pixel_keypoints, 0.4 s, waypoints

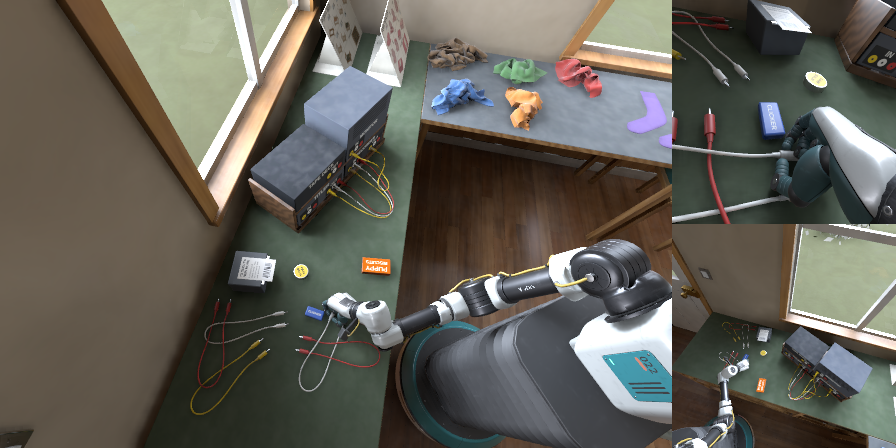R -17 312 1035, -27 62 73, -64 -69 35, 3, tips 17 32 106, 19 58 108, 6 43 74, -10 40 66, -21 40 59. Base. Camera 1054, 3 -48 -88

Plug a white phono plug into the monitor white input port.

R504614501495640503493635499t502514493i502488493m500500495r500500496l501500497 B500500499
